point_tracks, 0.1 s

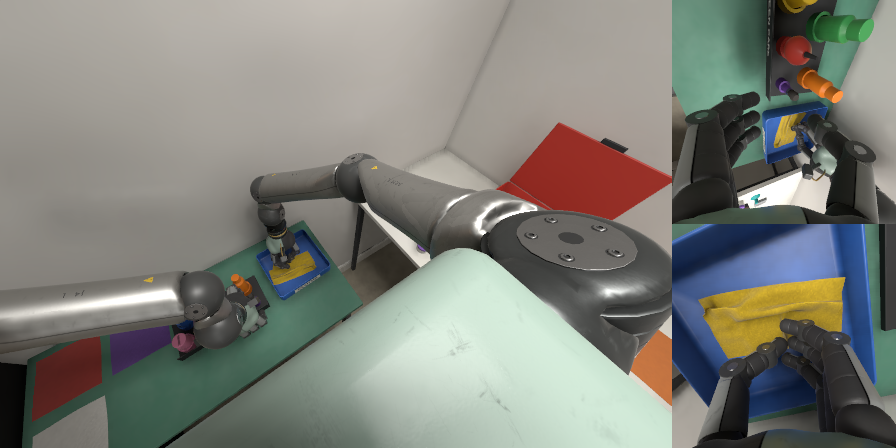R -174 129 862, 5 70 72, -93 29 -21, 0, tips 0 -5 142, 23 5 144, 0 12 146, -23 3 144. L -239 222 648, -15 20 97, -54 -84 9, 56, tips 0 37 145, 23 -36 147, 0 -36 146, -23 -36 146. Base. Camera 806, 0 -57 -82
0: (279.0, 237.2, 0.777)
1: (289.1, 258.3, 0.865)
2: (283.7, 260.1, 0.860)
3: (0.000, -0.005, 0.142)
4: (0.023, 0.005, 0.144)
5: (0.000, 0.012, 0.146)
6: (-0.023, 0.003, 0.144)
10: (234.8, 312.9, 0.532)
11: (238.9, 293.4, 0.651)
12: (253.1, 317.8, 0.645)
13: (0.000, 0.037, 0.145)
14: (0.023, -0.036, 0.147)
15: (0.000, -0.036, 0.146)
16: (-0.023, -0.036, 0.146)
base: (0.000, 0.000, 0.000)

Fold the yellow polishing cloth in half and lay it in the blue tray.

0: (279.0, 236.8, 0.774)
1: (289.2, 258.0, 0.862)
2: (283.6, 259.8, 0.857)
3: (0.000, 0.002, 0.139)
4: (0.023, 0.004, 0.144)
5: (0.000, 0.005, 0.144)
10: (234.7, 312.9, 0.532)
11: (238.9, 293.3, 0.651)
12: (253.1, 317.9, 0.645)
14: (0.023, -0.035, 0.147)
16: (-0.023, -0.035, 0.146)
